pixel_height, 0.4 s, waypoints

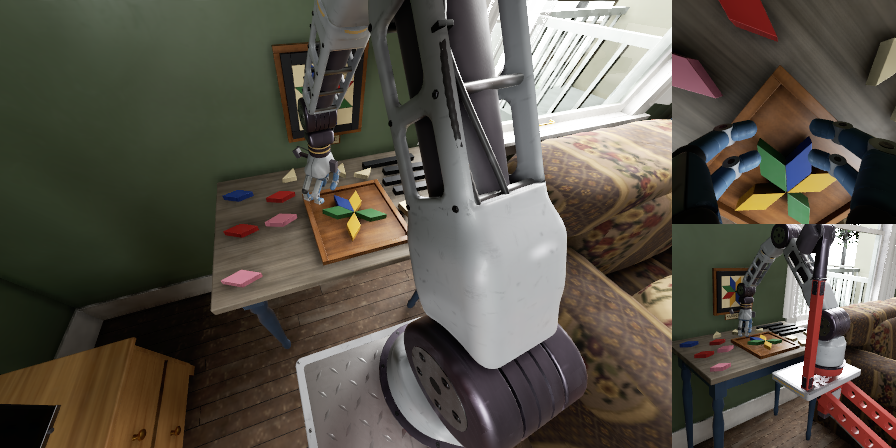R -44 486 537, 0 100 0, 49 0 87, 53, tips 18 -35 135, 18 34 135, -18 34 134, -18 -34 134. Camera 541, 0 76 64, 100 0 0

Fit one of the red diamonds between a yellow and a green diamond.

R288188054500427501502t500500500i500501501m500501501r500499501
